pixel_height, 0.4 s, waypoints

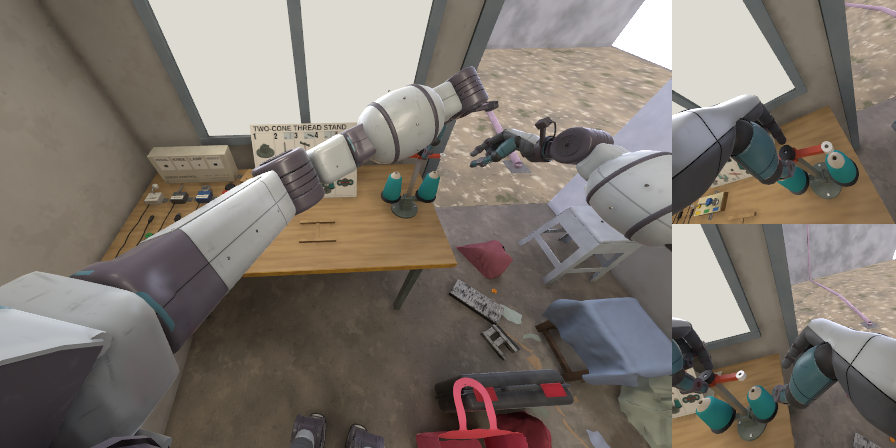R 455 472 656, -62 74 25, 37 0 93, 20, tips 21 30 153, 23 86 154, 8 54 93. L 284 465 693, 0 100 0, 23 0 -97, 19, tips 22 -31 153, 23 -86 155, 9 -55 93. Base. Camera 752, 0 78 63, 100 0 0

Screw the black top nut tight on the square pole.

R476156281500498500501t500500500i500500500m500500499 L421148288500494500501t500500500i499500500m500500500 B501500500
